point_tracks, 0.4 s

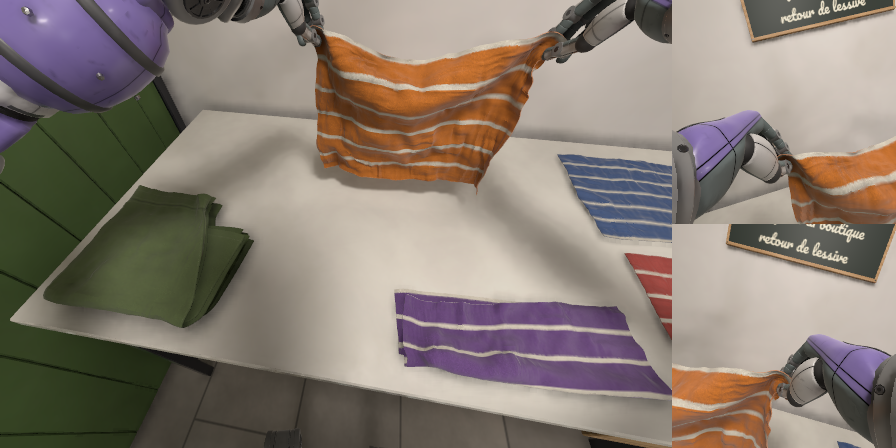R 311 -250 376, -27 9 96, 25 -96 16, 0, tips 15 45 122, 21 56 125, 4 55 124, -13 52 122. L -33 -298 414, 44 19 88, -7 98 -18, 0, tips 15 -44 123, 22 -56 125, 4 -55 124, -12 -52 122. Base. Head 0 52. Camera 1279, 0 -62 -79
0: (676.9, -37.1, 0.261)
1: (549.1, 56.2, 0.374)
2: (550.7, 44.4, 0.377)
3: (0.015, 0.045, 0.122)
4: (0.021, 0.056, 0.125)
5: (0.004, 0.055, 0.124)
6: (-0.013, 0.052, 0.122)
10: (263.1, -47.8, 0.308)
11: (313.8, 41.2, 0.412)
12: (314.8, 30.5, 0.416)
13: (0.015, -0.044, 0.123)
14: (0.022, -0.056, 0.125)
15: (0.004, -0.055, 0.124)
16: (-0.012, -0.052, 0.122)
base: (0.000, 0.000, 0.000)
head: (0.000, 0.907)

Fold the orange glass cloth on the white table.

0: (677.7, -37.0, 0.261)
1: (549.6, 56.2, 0.374)
2: (551.1, 44.5, 0.377)
3: (0.017, 0.054, 0.118)
4: (0.020, 0.047, 0.122)
5: (0.004, 0.052, 0.123)
10: (263.7, -48.3, 0.308)
11: (314.2, 41.1, 0.411)
12: (315.2, 30.2, 0.415)
13: (0.017, -0.056, 0.117)
14: (0.021, -0.047, 0.122)
15: (0.004, -0.053, 0.123)
base: (-0.028, -0.061, -0.027)
head: (0.000, 0.909)
